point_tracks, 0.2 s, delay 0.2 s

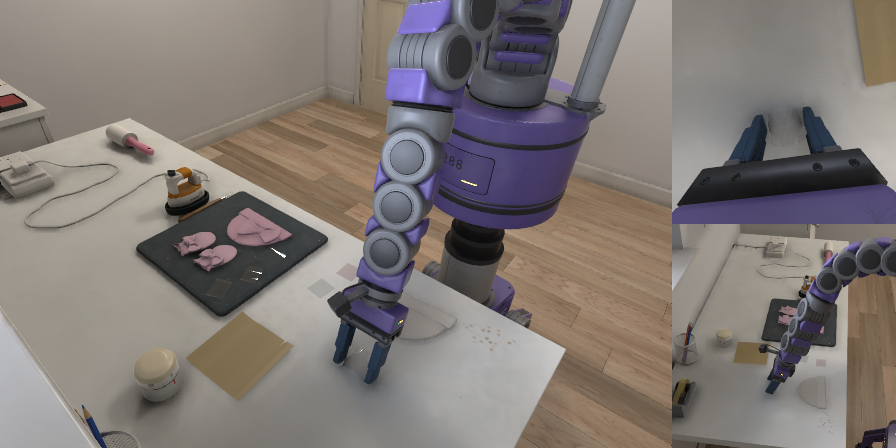R 34 229 711, -24 92 31, -79 -37 49, 52. Base. Camera 625, 1 -80 -60
0: (375.1, 299.1, 0.674)
1: (373.9, 374.4, 0.693)
2: (337.9, 351.3, 0.729)
base: (0.000, 0.000, 0.000)

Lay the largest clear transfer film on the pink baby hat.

0: (375.4, 299.9, 0.675)
1: (372.0, 374.0, 0.695)
2: (340.7, 354.0, 0.726)
